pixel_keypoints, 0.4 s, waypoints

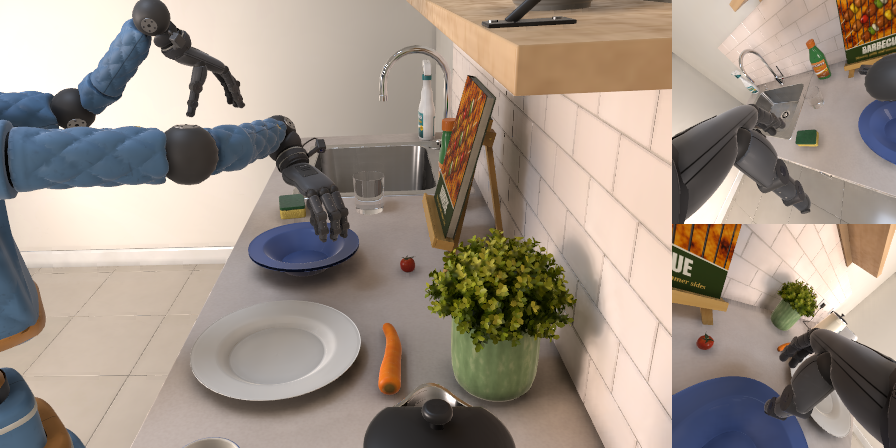R -15 10 1120, 18 97 19, 49 8 -87, 62, tips 17 8 124, 27 86 125, 6 86 125, -16 86 121. L -265 -258 1280, 5 92 39, -75 30 -59, 96, tips 17 13 122, 29 -106 123, 6 -107 125, -18 -107 121. Camera 558, -6 -92 -39

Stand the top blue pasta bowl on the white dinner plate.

R482463523482548524504556521t500500500i500500500m500501500r500500500 L371239500356330500401316500
